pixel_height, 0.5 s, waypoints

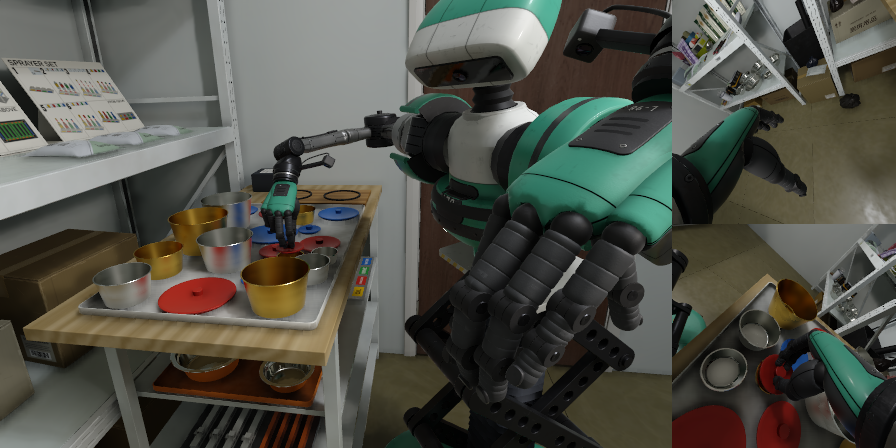R -122 348 909, 2 100 1, -18 1 -98, 13, tips 15 32 124, 23 60 125, 7 61 125, -10 42 56, -22 42 51. L 122 145 214, 0 100 0, 96 0 29, 96, tips 15 12 123, 21 -106 124, 4 -106 125, -13 -107 122, -28 -104 102. Base. Camera 414, -1 32 95, 100 4 0

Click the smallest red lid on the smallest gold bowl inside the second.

R290251038500500500487t501513496i499494498m500494497r500499501l500500500 L549330268
